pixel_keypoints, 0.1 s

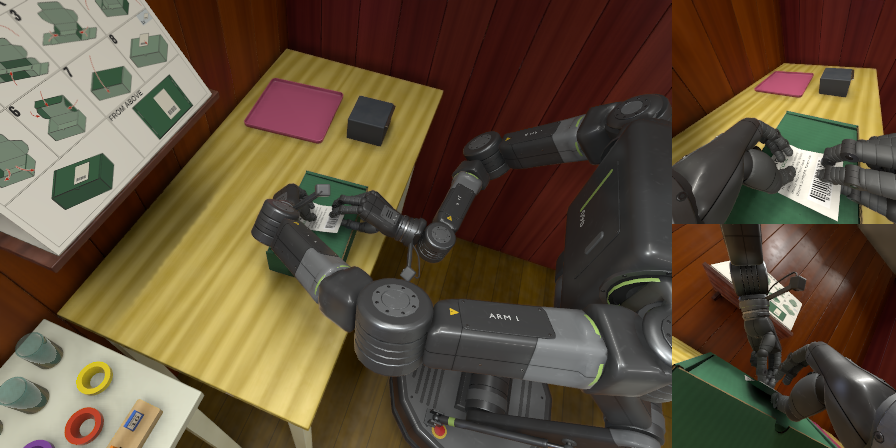R 6 -18 921, -81 0 58, -43 -67 -61, 18, tips 15 29 124, 24 61 125, 6 62 125, -10 41 60, -22 39 54. L -60 -28 943, 41 32 86, 41 78 -48, 12, tips 15 -33 124, 24 -61 125, 6 -59 124, -10 -40 66, -21 -39 60. Base. Camera 852, 4 -58 -81

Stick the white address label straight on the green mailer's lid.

R551488498509498501500478496t500498499i500501500m500500500r500499505l501501503 L447455506477493503471475506t500501500i500500500m500497503r500500501l501500500 B500500500
